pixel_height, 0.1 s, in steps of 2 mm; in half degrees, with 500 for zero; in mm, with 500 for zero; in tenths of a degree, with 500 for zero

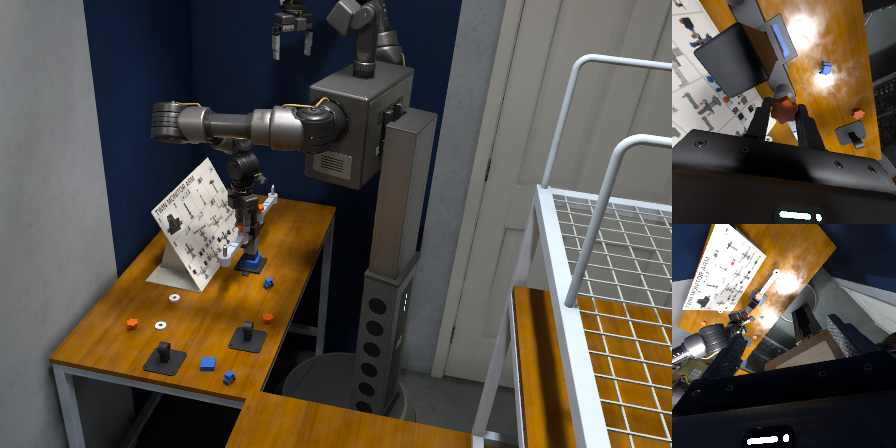R -98 532 1949, 0 100 0, 77 0 64, 110. L -220 1019 1701, 0 100 0, 62 0 -79, 32. Base. Camera 2013, 4 50 86, 100 -7 0

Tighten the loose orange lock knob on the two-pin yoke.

R291052741 L242225497500561500468 B500500500
